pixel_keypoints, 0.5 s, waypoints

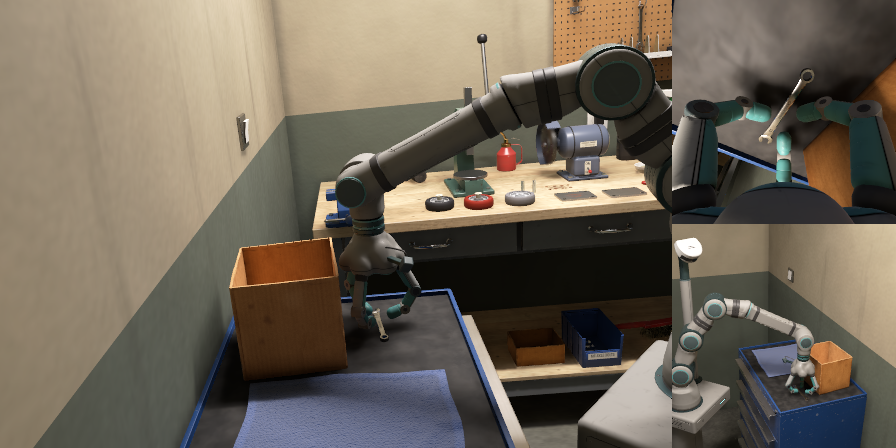R 80 186 1189, 10 95 28, -99 11 -4, 39, tips 0 -29 161, 25 15 161, -26 15 161. Camera 1504, -10 -95 -29

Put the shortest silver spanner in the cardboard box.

R535566503554649504527654503t500505500i496498500m504497499
